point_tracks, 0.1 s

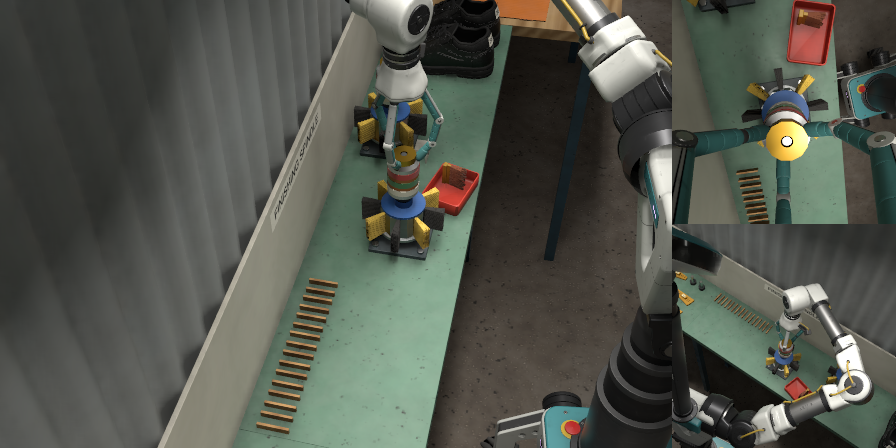R 115 -118 1495, 6 70 72, 60 55 -58, 34, tips 0 -23 198, 24 15 200, -17 9 198. Camera 1195, -4 -70 -71
0: (400.5, 100.6, 1.409)
1: (390.7, 147.7, 1.511)
2: (410.6, 163.3, 1.479)
3: (0.000, -0.023, 0.198)
4: (0.024, 0.015, 0.200)
5: (-0.017, 0.009, 0.198)

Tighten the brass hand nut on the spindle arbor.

0: (400.5, 99.8, 1.408)
1: (395.6, 148.0, 1.507)
2: (404.5, 161.7, 1.481)
3: (0.000, 0.008, 0.186)
4: (-0.020, -0.011, 0.178)
5: (0.019, -0.009, 0.181)
